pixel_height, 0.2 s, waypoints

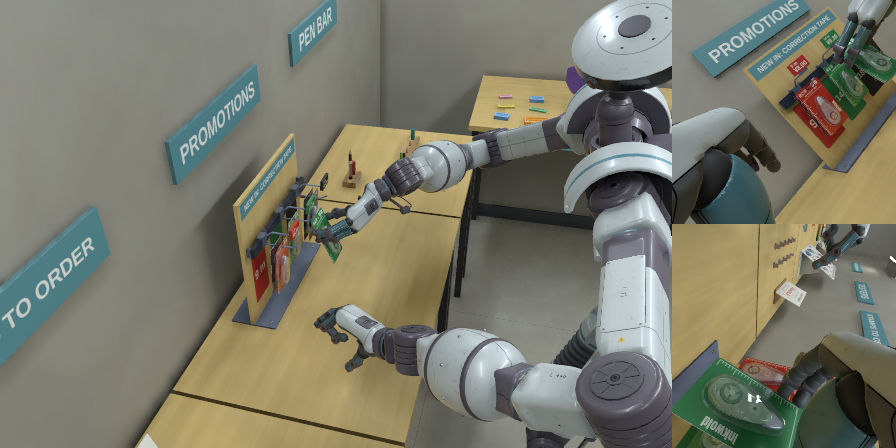R -64 960 1408, -87 41 26, -28 0 -96, 74, tips 22 11 153, 33 105 155, 9 105 155. L -38 1014 1013, -48 83 27, 57 53 -63, 66, tips 21 1 153, 21 -116 155, 9 -55 92. Base. Camera 1183, -2 56 83, 100 4 0

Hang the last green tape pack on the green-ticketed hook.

R323225222499499501485t500507500i500497500m500497500 L334342169500500500499t500499500i500500500m500500500
